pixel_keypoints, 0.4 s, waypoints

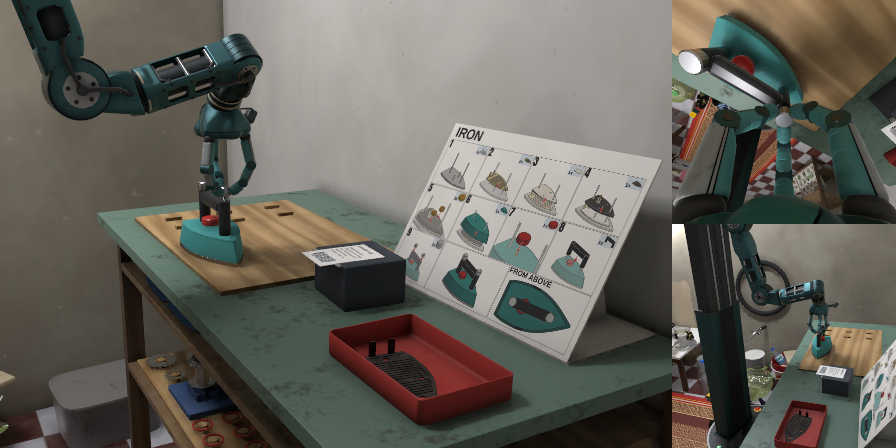R -203 -67 1350, -1 96 26, 55 22 -81, 17, tips 0 -17 152, 15 8 151, -15 9 152. Base. Camera 440, 1 -96 -26

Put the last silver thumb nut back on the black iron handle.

R386353502386448497391452506t500510495i488493493m513491492 B500500500
